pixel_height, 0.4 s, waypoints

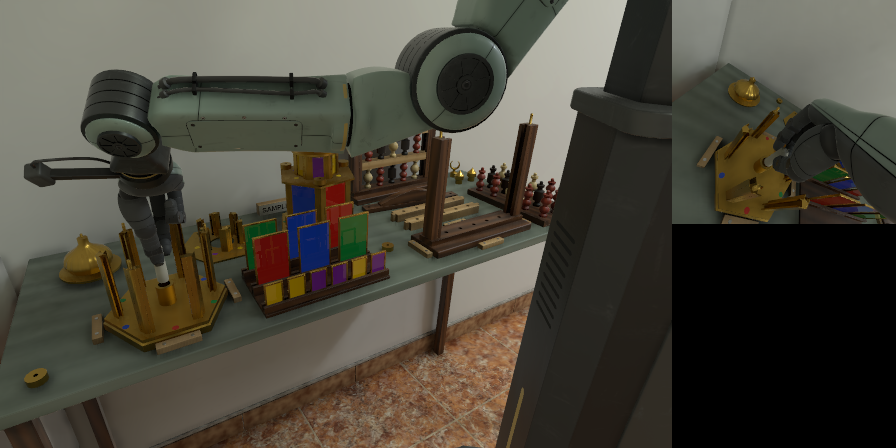R -277 304 546, 0 100 4, -32 -4 95, 7, tips 20 42 148, 31 68 150, 8 68 149, -13 51 68. Base. Camera 423, 0 43 90, 100 1 0

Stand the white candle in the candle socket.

R157254110500500500493t502512496i498492497m499496498r500499500 B500500500
